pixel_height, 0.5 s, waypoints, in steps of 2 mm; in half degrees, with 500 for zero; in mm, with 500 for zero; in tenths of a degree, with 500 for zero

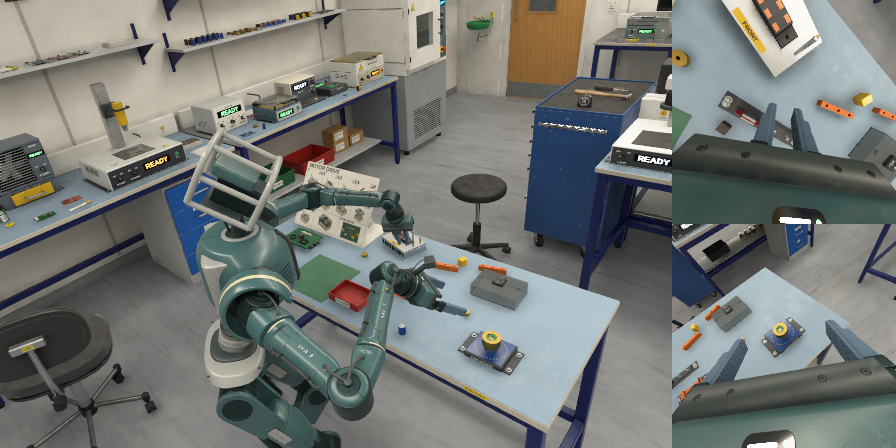R 204 811 975, 79 57 21, 26 0 -97, 110. L 144 983 1538, 21 96 20, 94 -13 -32, 22. Base. Camera 1883, -6 50 87, 99 12 0

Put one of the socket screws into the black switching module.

R449296536 L403261426476489523497 B500500500
